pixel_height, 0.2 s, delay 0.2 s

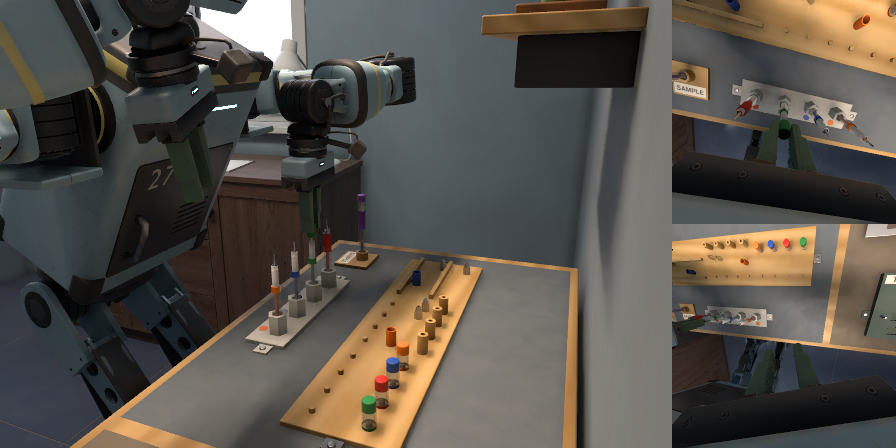R -161 132 593, 10 97 22, -16 24 -96, 26. L -50 271 880, 0 100 0, -40 0 -92, 15. Base. Camera 414, -1 30 96, 100 2 0

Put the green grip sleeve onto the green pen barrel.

R198183282 L310229132500500500494
